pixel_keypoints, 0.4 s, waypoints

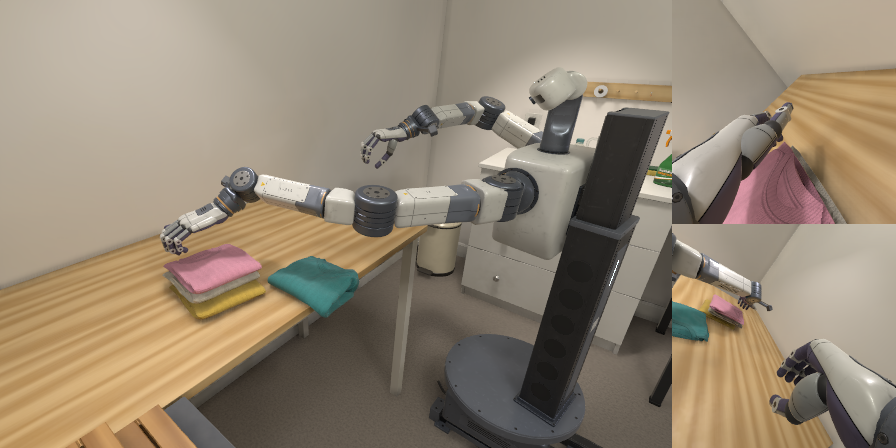R 118 -200 1208, -46 85 24, -83 -32 -45, 27, tips 15 26 124, 21 67 125, 4 68 126, -12 68 122, -27 70 109. L -365 70 934, -28 92 28, 82 7 57, 0, tips 65 -96 79, 23 -81 105, 5 -84 111, -13 -78 106, -31 -69 91. Base. Camera 1315, 1 -91 -42

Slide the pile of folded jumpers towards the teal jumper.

R554355500540409498531403502t500500500i500500500m500500500r500500500l500499500 L369462571363525568356525569t500500500i500500500m500500500r500500500l500500500 B500500500
